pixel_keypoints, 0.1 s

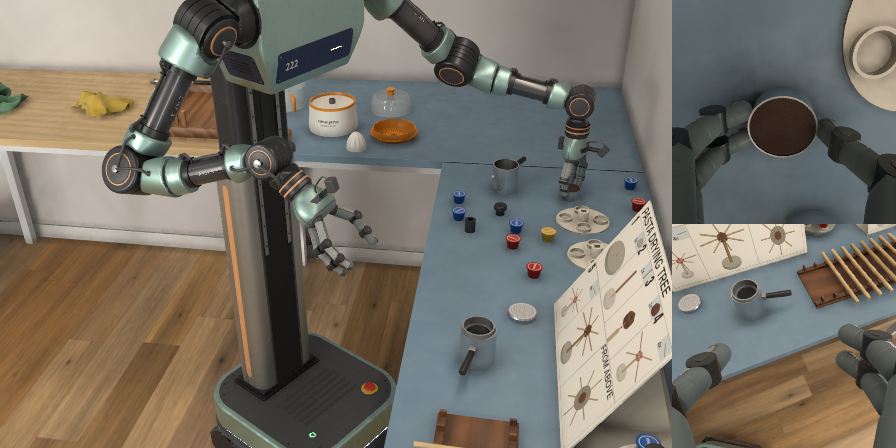R 38 50 1412, 68 73 -3, -51 46 -73, 83, tips 0 -51 145, 12 50 147, -12 50 147. L 606 -96 2012, 4 86 51, -57 44 -70, 48, tips 0 33 145, 12 -32 146, -12 -32 146. Base. Camera 999, -4 -86 -51

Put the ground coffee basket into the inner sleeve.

R475468500534518501504561499t500500500i500500500m500500500 L737376498727445501735433495t500489497i500508498m500508499 B500500500
